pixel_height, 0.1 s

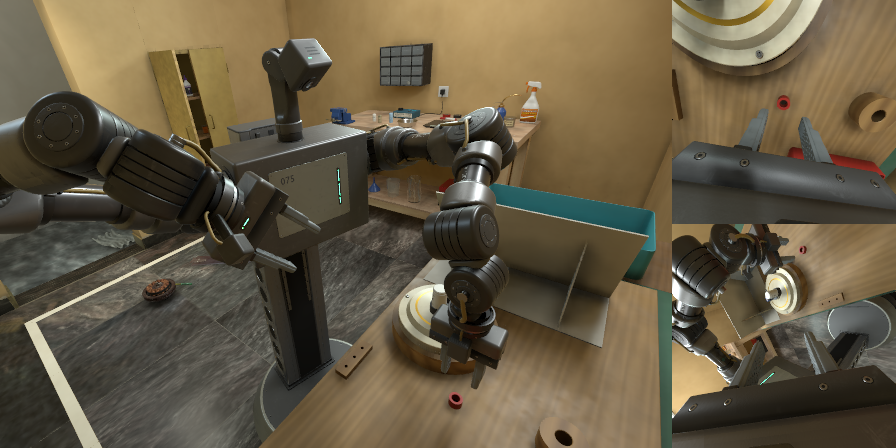R -73 252 402, 58 71 40, -58 70 -41, 56. L 187 530 384, 0 100 0, 77 0 -63, 44. Base. Camera 634, -3 48 88, 100 7 0

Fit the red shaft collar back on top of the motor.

R297245382500500500500 L460372102499500500500 B500500500
